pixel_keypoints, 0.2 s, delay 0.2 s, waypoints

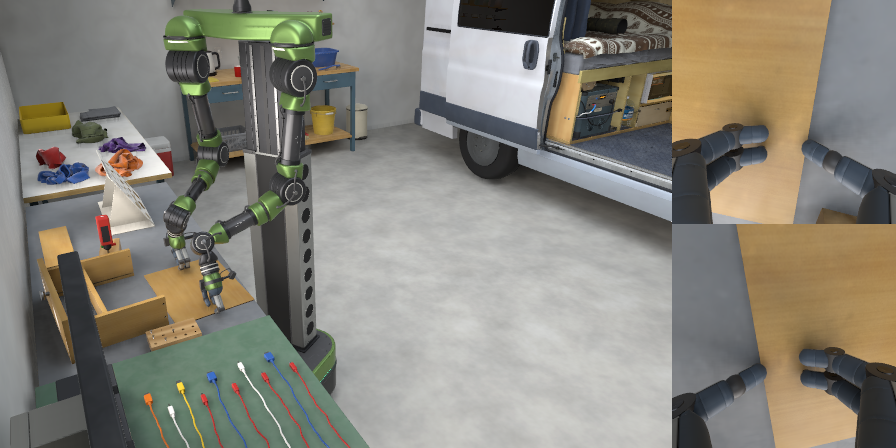R -595 168 2076, 8 94 33, 55 23 -81, 31, tips 0 -25 129, 12 23 131, -12 23 131. L -412 287 1822, -6 85 52, 54 47 -70, 32, tips 0 26 129, 12 -23 130, -12 -23 130. Base. Camera 1045, -1 -90 -43

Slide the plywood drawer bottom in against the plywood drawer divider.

R341522499345563496348567501t500503502i500500500m500500500 L376583503380630506375619501t500496501i500500500m500500500 B500501500
